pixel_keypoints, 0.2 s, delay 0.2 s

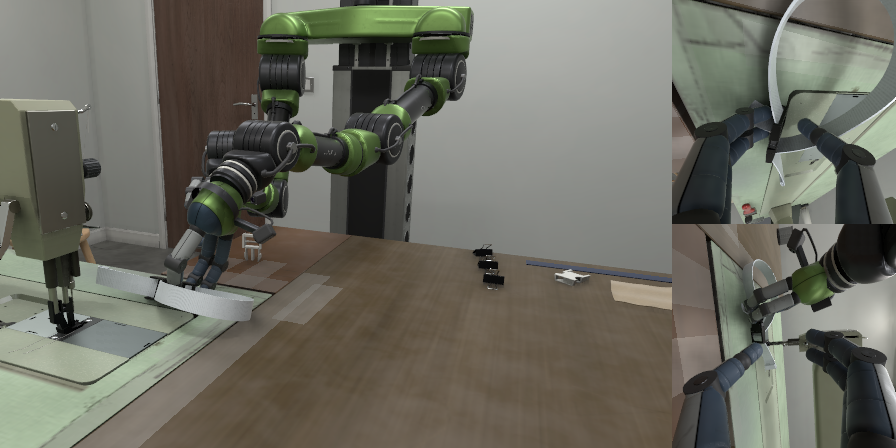R -214 -3 780, -3 34 -94, 1 -94 -34, 47, tips 0 -33 145, 12 32 146, -12 32 146. L -203 89 668, -38 92 6, -24 -4 -97, 29, tips 0 24 145, 12 -21 147, -12 -22 147. Camera 280, 3 -97 -24

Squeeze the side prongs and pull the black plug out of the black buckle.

R383462500366527501362464499t500500499i500500500m500500500 L382475500341599504358594496t500495498i500503499m500504499
